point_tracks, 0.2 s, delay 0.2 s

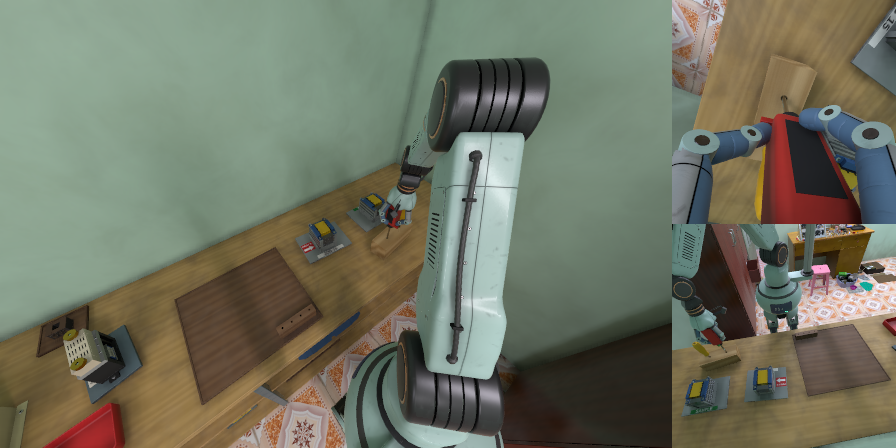R 211 -18 814, -4 63 78, -53 -67 51, 35, tips 0 -19 144, 29 6 145, -21 18 145. Base. Camera 768, 0 -68 -73
0: (402.3, 194.2, 0.720)
1: (398.4, 223.3, 0.800)
2: (388.3, 213.2, 0.828)
3: (0.000, -0.019, 0.144)
4: (0.029, 0.006, 0.145)
5: (-0.021, 0.018, 0.145)
base: (0.000, 0.000, 0.000)

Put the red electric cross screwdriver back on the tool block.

0: (400.1, 201.2, 0.742)
1: (395.1, 227.4, 0.826)
2: (388.0, 220.2, 0.846)
3: (0.000, 0.000, 0.133)
4: (-0.005, -0.008, 0.126)
5: (0.009, 0.001, 0.126)
